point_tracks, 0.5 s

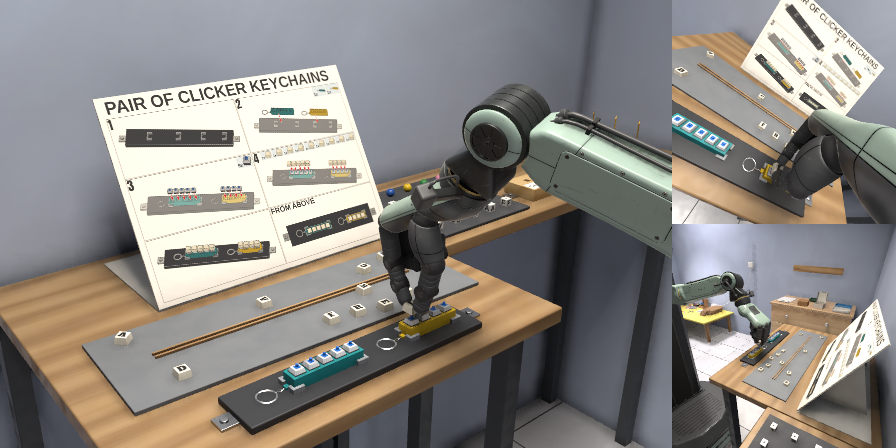R 94 88 906, 3 94 35, -54 -28 79, 2, tips 20 40 148, 21 70 151, 8 53 81, -13 50 72. Base. Camera 486, 0 -93 -38
0: (412.7, 201.8, 0.864)
1: (417.4, 297.7, 0.897)
2: (406.2, 291.4, 0.914)
3: (0.020, 0.040, 0.148)
4: (0.021, 0.070, 0.151)
5: (0.008, 0.053, 0.081)
6: (-0.013, 0.050, 0.072)
base: (0.000, 0.000, 0.000)

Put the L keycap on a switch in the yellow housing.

0: (411.2, 209.4, 0.868)
1: (416.3, 304.3, 0.902)
2: (406.1, 298.3, 0.918)
3: (0.020, 0.046, 0.147)
4: (0.022, 0.065, 0.150)
5: (0.008, 0.053, 0.080)
6: (-0.013, 0.049, 0.072)
